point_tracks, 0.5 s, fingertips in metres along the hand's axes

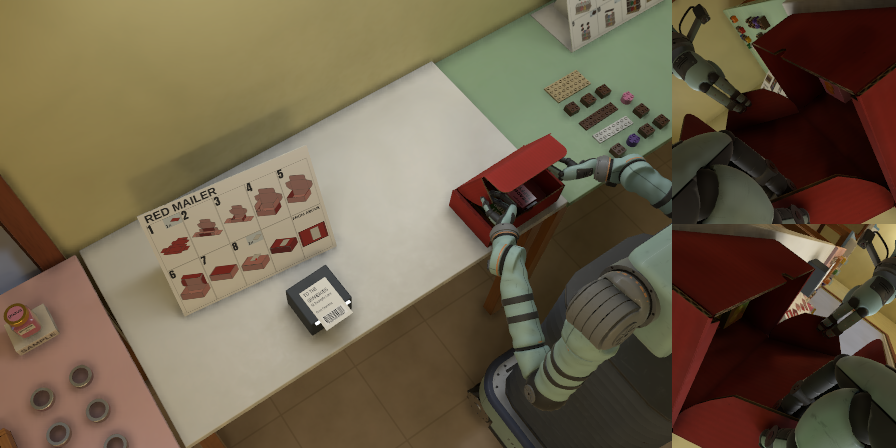R 537 -169 1775, -56 -59 58, -82 51 -27, 0, tips 14 35 104, 18 45 105, 5 44 105. L 366 -62 1718, -56 -59 58, -81 51 -27, 0, tips 13 -33 104, 17 -42 105, 4 -43 104. Base. Camera 2404, -1 -49 -87
0: (585.4, 182.6, 1.706)
1: (551.7, 154.0, 1.778)
2: (545.8, 157.8, 1.772)
3 thumb: (0.014, 0.035, 0.104)
4 index: (0.018, 0.045, 0.105)
5 middle: (0.005, 0.044, 0.105)
10: (520.9, 226.6, 1.649)
11: (482.4, 199.4, 1.716)
12: (488.6, 195.3, 1.721)
13 thumb: (0.013, -0.033, 0.104)
14 index: (0.017, -0.042, 0.105)
15 middle: (0.004, -0.043, 0.104)
base: (0.000, 0.000, 0.000)

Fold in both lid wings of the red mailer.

0: (584.9, 200.3, 1.747)
1: (553.7, 165.7, 1.799)
2: (548.0, 169.5, 1.793)
3 thumb: (0.018, 0.067, 0.085)
4 index: (0.016, 0.024, 0.093)
5 middle: (0.004, 0.035, 0.099)
10: (521.2, 244.3, 1.689)
11: (484.5, 211.4, 1.736)
12: (490.7, 207.3, 1.742)
13 thumb: (0.018, -0.064, 0.086)
14 index: (0.016, -0.020, 0.092)
15 middle: (0.004, -0.035, 0.099)
